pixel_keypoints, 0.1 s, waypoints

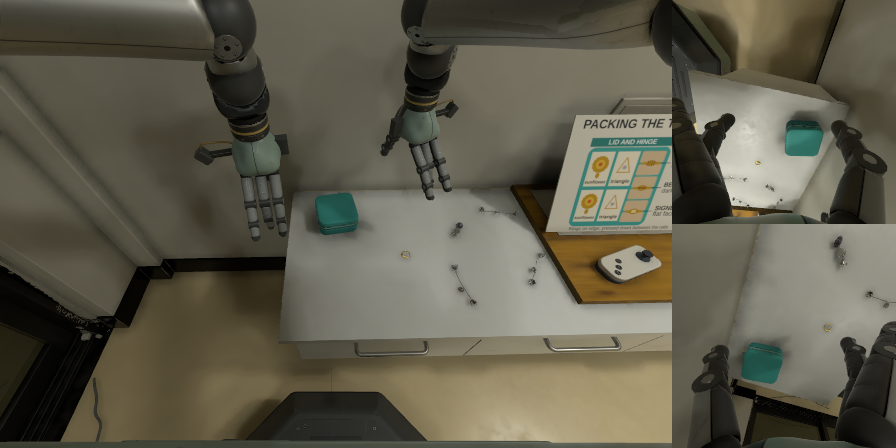R 154 -125 639, 1 64 77, 50 66 -56, 126, tips 0 -76 145, 23 103 129, 0 74 147, -23 102 129. L -132 -55 569, 1 62 78, -17 -77 62, 114, tips 0 66 145, 23 -103 129, 0 -65 147, -23 -97 134. Base. Head 0 50. Camera 579, 0 -64 -77

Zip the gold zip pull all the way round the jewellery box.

R579341502548390501590444501t500500500i500500501m500500500r500500501 L418383503432426499434495505t500500501i500500501m500500501r500497497 B500500500 E499500
